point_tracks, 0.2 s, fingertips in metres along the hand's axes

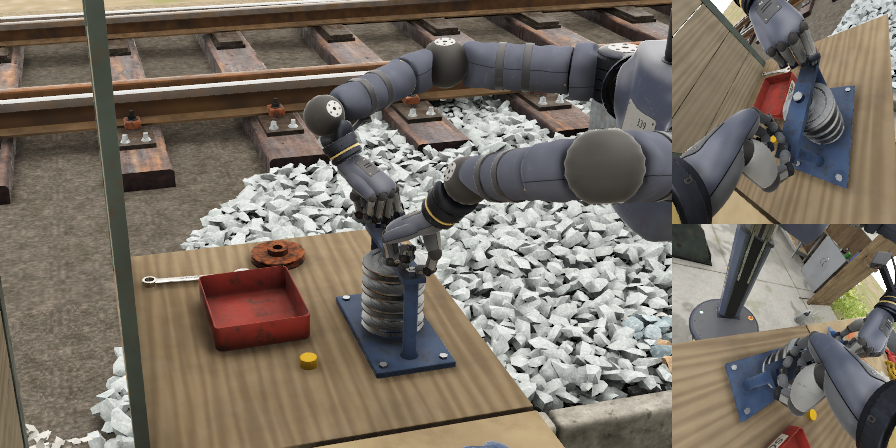R 74 6 1787, 0 91 43, 82 24 -51, 4, tips 18 34 107, 18 61 109, 6 44 67, -10 40 59, -21 41 54. L 123 82 1622, 2 91 42, 82 23 -53, 3, tips 17 -34 107, 18 -61 109, 6 -43 67, -9 -40 59, -21 -40 54. Base. Camera 929, -1 -91 -42
0: (377.2, 164.2, 1.736)
1: (370.5, 224.7, 1.794)
2: (381.6, 227.9, 1.781)
3 thumb: (0.018, 0.034, 0.107)
4 index: (0.018, 0.061, 0.109)
5 middle: (0.006, 0.044, 0.067)
6 ring: (-0.010, 0.040, 0.059)
7 little: (-0.021, 0.041, 0.054)
10: (411.5, 206.2, 1.572)
11: (416.5, 275.2, 1.616)
12: (404.2, 271.6, 1.628)
13 thumb: (0.017, -0.034, 0.107)
14 index: (0.018, -0.061, 0.109)
15 middle: (0.006, -0.043, 0.067)
16 ring: (-0.009, -0.040, 0.059)
17 little: (-0.021, -0.040, 0.054)
base: (0.000, 0.000, 0.000)

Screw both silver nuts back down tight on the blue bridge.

0: (377.4, 164.0, 1.737)
1: (372.6, 224.6, 1.795)
2: (380.3, 228.0, 1.781)
3 thumb: (0.021, 0.062, 0.084)
4 index: (0.025, 0.031, 0.083)
5 middle: (0.006, 0.044, 0.064)
6 ring: (-0.010, 0.041, 0.057)
7 little: (-0.021, 0.041, 0.052)
10: (410.1, 206.2, 1.572)
11: (413.4, 275.5, 1.615)
12: (404.6, 271.4, 1.629)
13 thumb: (0.022, -0.064, 0.083)
14 index: (0.026, -0.029, 0.081)
15 middle: (0.006, -0.043, 0.065)
16 ring: (-0.009, -0.041, 0.057)
17 little: (-0.021, -0.041, 0.052)
